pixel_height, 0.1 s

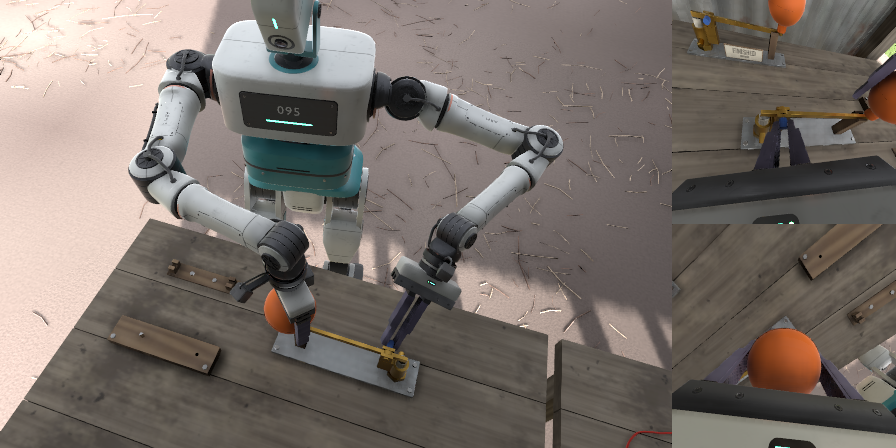R -59 836 369, 0 100 0, -45 0 89, 99. L 145 873 335, -44 68 -58, -90 -34 28, 13. Base. Camera 972, 3 81 58, 100 -4 0

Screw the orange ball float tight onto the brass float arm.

R290315137500554500496 L390340099500500500487 B500500500
